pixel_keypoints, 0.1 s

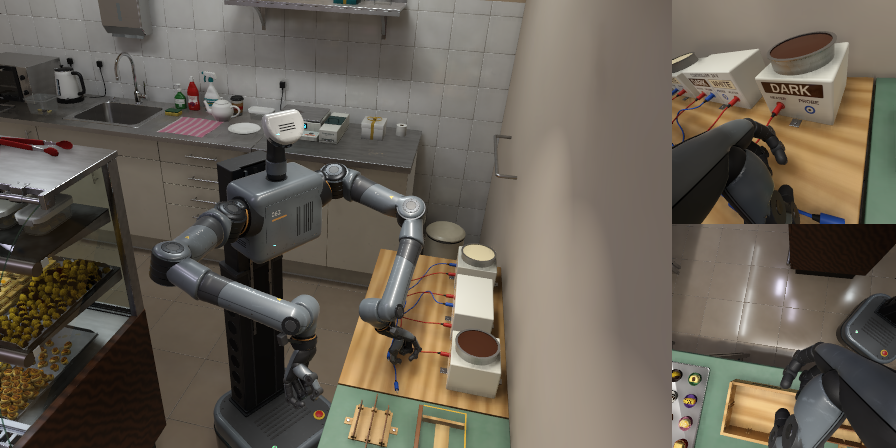R -60 430 1269, 47 84 -27, -58 53 62, 13, tips 17 26 108, 26 67 109, 6 44 75, -13 40 67. L 215 435 1672, 4 98 20, -81 15 -56, 13, tips 17 -26 108, 26 -67 109, 6 -44 75, -13 -40 67. Base. Camera 1254, 3 -87 -49

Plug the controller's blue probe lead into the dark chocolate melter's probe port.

R452698500479762498469770502t500500500i500499500m500500500r500500500 L562661496556715499568710498t500500500i500500500m500500500r500500500 B500500500
